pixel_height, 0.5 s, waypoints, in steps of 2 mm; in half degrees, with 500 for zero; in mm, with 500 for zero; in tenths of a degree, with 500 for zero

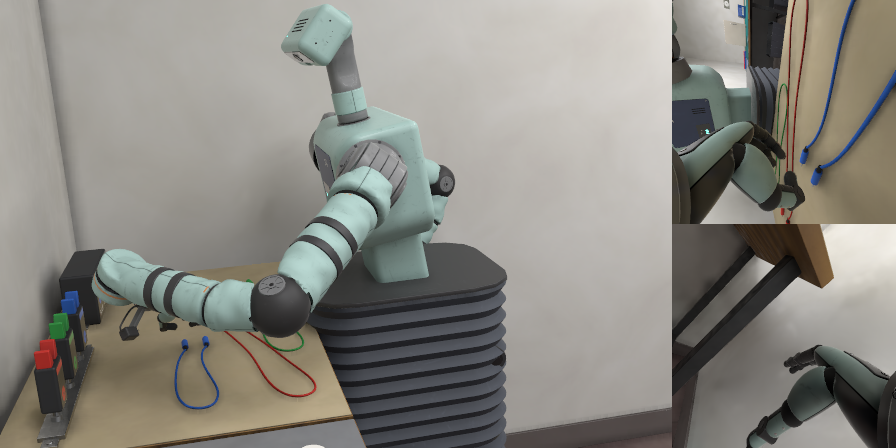R -44 735 1749, -36 91 21, -79 -42 44, 81, tips 13 -10 103, 18 89 104, 3 90 105. L -304 500 1197, -20 78 60, -95 1 -32, 11, tips 14 -21 90, 15 -54 90, 5 -37 61. Base. Camera 1358, -1 26 97, 100 5 0

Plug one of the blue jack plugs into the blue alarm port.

R333320312t500500500i500500500m500500500 L183328427500504501501t501499501i500497501m500500500
